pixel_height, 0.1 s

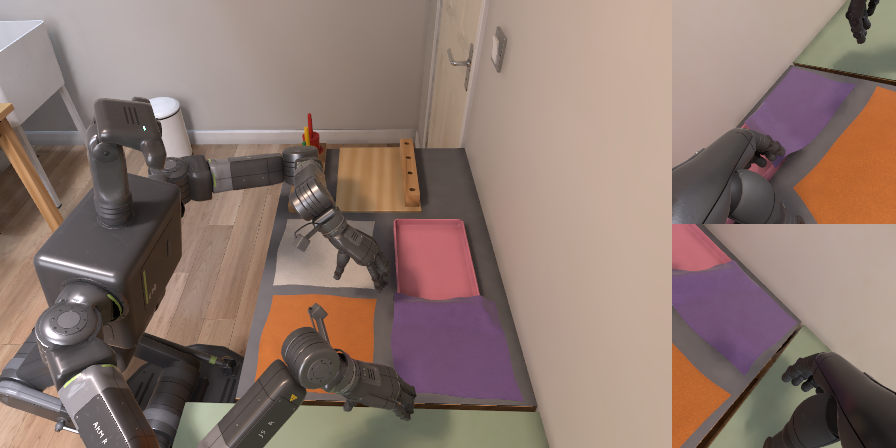R 40 809 417, 0 100 0, 99 0 12, 84, tips 15 -1 126, 21 95 126, 4 100 125, -12 99 122, -27 96 106. L 20 798 699, 0 100 0, -94 0 35, 87, tips 15 2 126, 21 -100 126, 4 -101 125, -12 -99 121, -28 -99 105. Base. Camera 891, -2 67 74, 100 4 0

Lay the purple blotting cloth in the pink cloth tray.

R397392074500500499493t500504499i500496500m500494500r500495500l500497501 L375279091499498499497t500502498i500504500m500506501r500505500l500501501 B500500500
